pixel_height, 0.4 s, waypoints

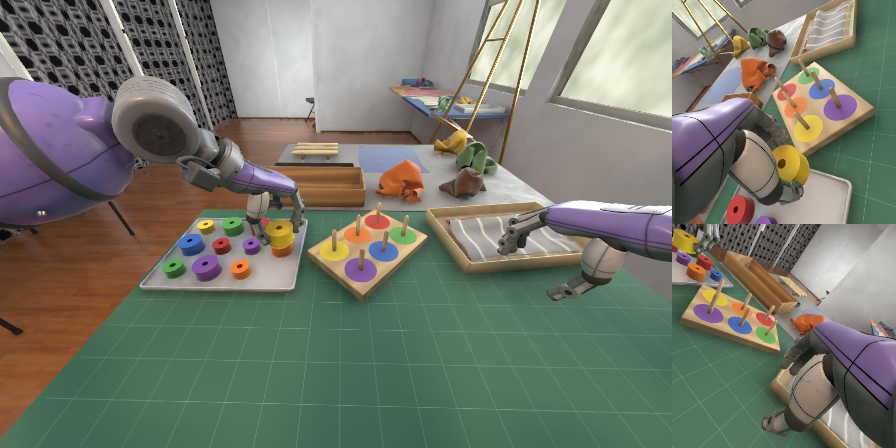R 275 239 214, -7 98 16, -36 -18 92, 60, tips 15 9 125, 21 84 125, 4 84 125, -13 85 122. L -98 250 311, 0 100 0, -72 0 -69, 41, tips 16 -18 124, 24 -72 126, 6 -74 125, -10 -42 56. Base. Head 0 37. Camera 361, 0 60 80, 100 0 0

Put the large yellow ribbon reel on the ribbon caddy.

R530266122500500500500t500500500i500500500m500500500r500500500 L316217121500498499485t501486497i499507499m500507498r500500500 B500500500 E500500
